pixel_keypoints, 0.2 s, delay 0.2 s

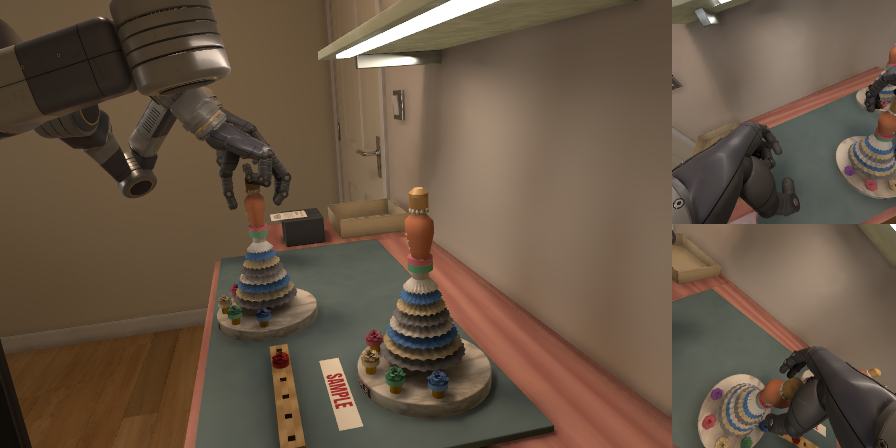R -141 -43 822, 7 96 27, 97 -13 19, 61, tips 15 8 125, 23 85 125, 6 85 125, -9 40 62, -22 39 56. L -200 -123 1023, 13 99 -7, -98 12 -16, 22, tips 17 -21 107, 17 -72 108, 6 -44 74, -10 -40 66, -21 -39 60. Base. Camera 1245, -7 -96 -27

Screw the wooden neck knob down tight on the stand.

R410350498396458501442452494t500500500i500500500m500500500r500500503l500500502 L401334500396416499419413500t500500500i500500500m500500500r500500500l500500500
